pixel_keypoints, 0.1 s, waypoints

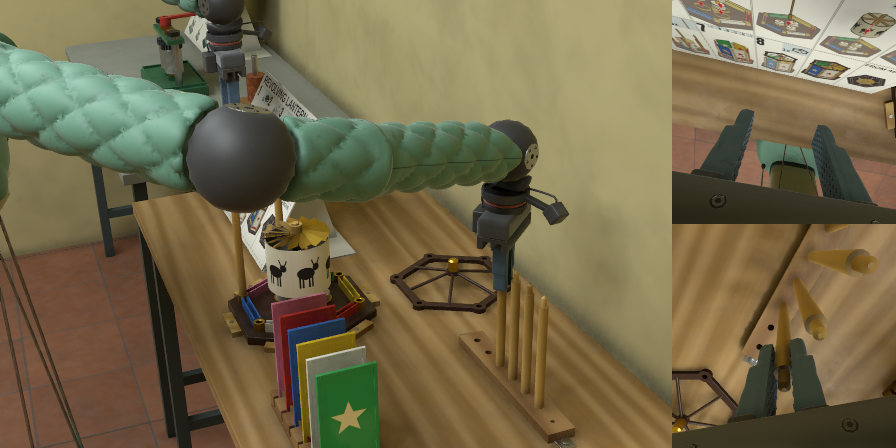R 252 83 1548, 4 90 43, -46 40 -80, 13. L -207 -231 2020, 4 90 43, 33 39 -86, 50. Base. Camera 920, -4 -90 -43

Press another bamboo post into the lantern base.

R660438492660544489656552495 L390235500399332500391316500 B500500500
